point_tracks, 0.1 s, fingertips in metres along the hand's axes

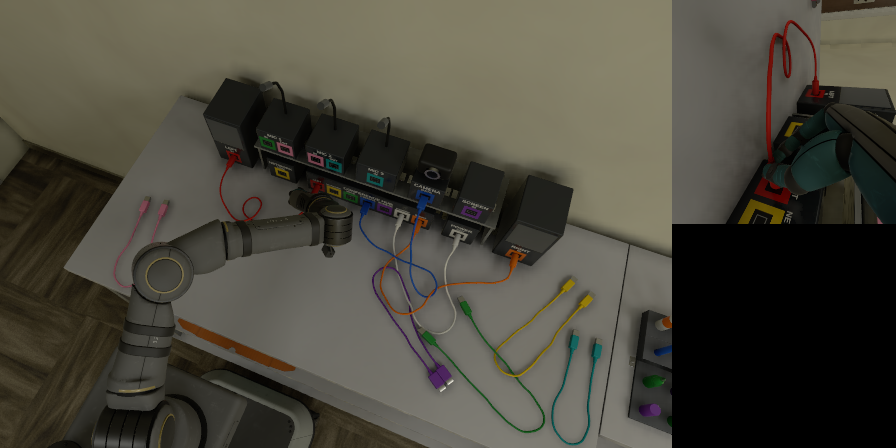R -56 -62 1094, 25 -22 94, -93 -34 17, 0, tips 14 30 104, 14 47 105, 6 37 57. Base. Camera 1000, -1 -42 -91
0: (293.0, 205.5, 0.981)
1: (314.6, 197.4, 1.092)
2: (306.6, 194.5, 1.096)
3 thumb: (0.014, 0.030, 0.104)
4 index: (0.014, 0.047, 0.105)
5 middle: (0.006, 0.037, 0.057)
base: (0.000, 0.000, 0.000)

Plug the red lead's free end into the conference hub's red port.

0: (292.2, 207.6, 0.981)
1: (316.1, 199.9, 1.091)
2: (304.2, 195.6, 1.096)
3 thumb: (0.012, 0.023, 0.105)
4 index: (0.013, 0.056, 0.105)
5 middle: (0.005, 0.037, 0.062)
